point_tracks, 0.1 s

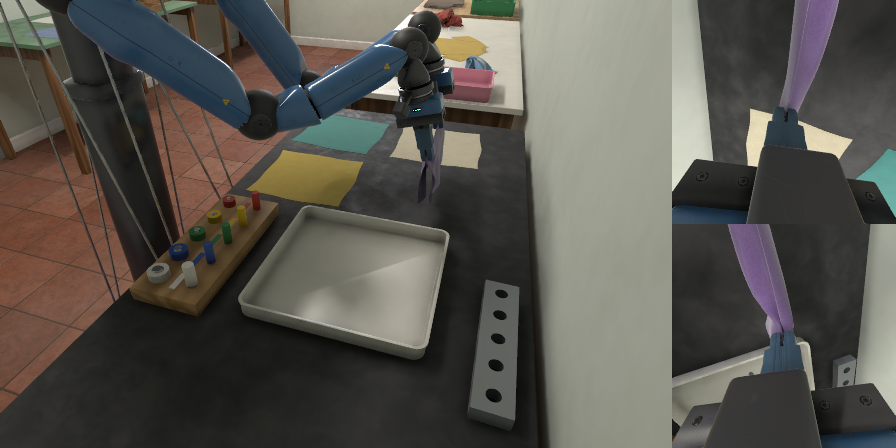R 199 -154 965, 26 84 48, 91 -5 -41, 2. L 256 -254 1107, 26 84 48, -91 5 40, 2. Base. Camera 594, 0 -82 -58
0: (417.0, 98.9, 0.907)
1: (421.2, 153.0, 0.969)
2: (431.4, 151.8, 0.960)
10: (430.1, 73.5, 1.049)
11: (433.0, 122.0, 1.111)
12: (442.0, 120.8, 1.102)
base: (0.000, 0.000, 0.000)

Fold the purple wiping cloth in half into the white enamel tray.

0: (416.5, 95.1, 0.903)
1: (422.9, 149.6, 0.964)
2: (432.0, 148.2, 0.955)
10: (429.5, 70.2, 1.044)
11: (434.2, 118.9, 1.106)
12: (442.3, 117.6, 1.097)
